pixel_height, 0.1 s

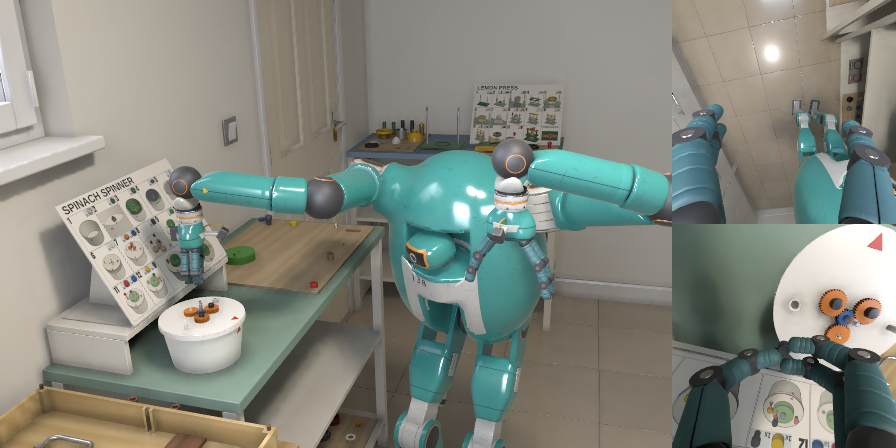R -351 625 1439, -2 100 1, -2 1 -100, 2, tips 0 -12 130, 12 12 131, -12 3 129. L 293 541 1172, 0 100 0, -84 0 54, 126, tips 0 75 145, 12 -74 147, -12 -74 147. Base. Camera 775, -2 33 94, 100 5 0

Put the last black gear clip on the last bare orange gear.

R189291144499502500498t500504497i500492496m500500500 L508281234 B500500500
